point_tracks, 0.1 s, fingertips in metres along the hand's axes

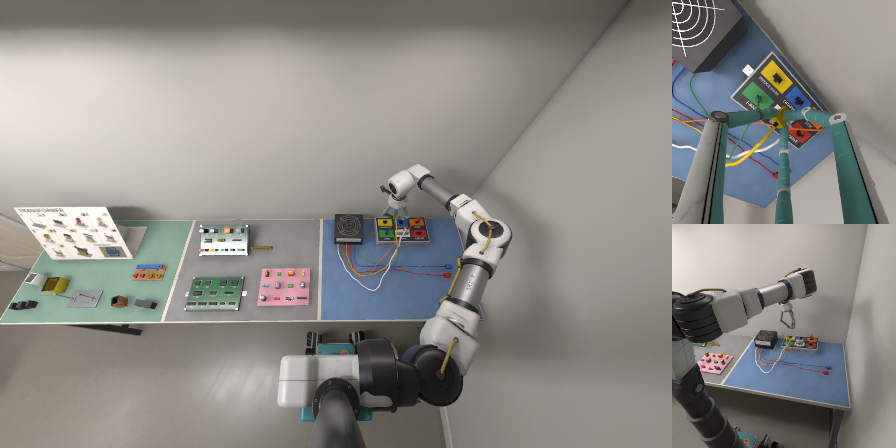R 289 -41 1189, 16 38 91, 94 -33 -3, 14, tips 0 -18 198, 6 2 195, -14 8 199. Base. Camera 1200, 0 -49 -87
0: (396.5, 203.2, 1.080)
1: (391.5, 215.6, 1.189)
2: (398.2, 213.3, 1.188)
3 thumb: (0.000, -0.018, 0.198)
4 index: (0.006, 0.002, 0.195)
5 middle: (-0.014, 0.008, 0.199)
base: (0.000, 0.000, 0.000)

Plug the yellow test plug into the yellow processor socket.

0: (392.5, 200.1, 1.108)
1: (387.4, 213.0, 1.216)
2: (391.0, 211.4, 1.218)
3 thumb: (-0.001, -0.005, 0.194)
4 index: (0.004, 0.001, 0.195)
5 middle: (-0.002, -0.007, 0.193)
